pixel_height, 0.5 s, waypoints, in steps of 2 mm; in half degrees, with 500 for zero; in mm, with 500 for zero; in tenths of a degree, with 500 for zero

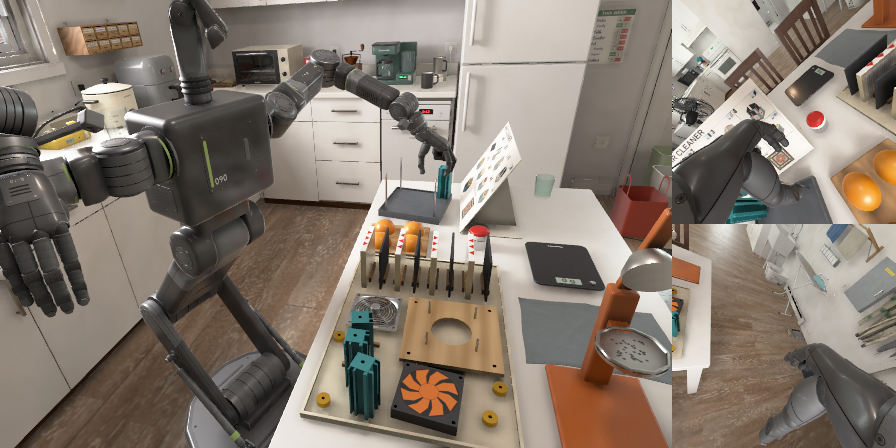R -358 292 438, 0 100 0, 57 0 -82, 96, tips 15 -12 123, 21 106 124, 4 106 125, -13 107 122, -28 104 102. L 286 491 1234, 1 100 0, -94 1 34, 58, tips 15 -10 125, 24 -83 125, 6 -83 125, -10 -41 66, -22 -39 59. Base. Camera 1452, -3 47 88, 100 6 0

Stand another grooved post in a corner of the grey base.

R070275580500500500500 L417198477499487500501t500500500i500500500m500500500r500500500l500500500 B500500500
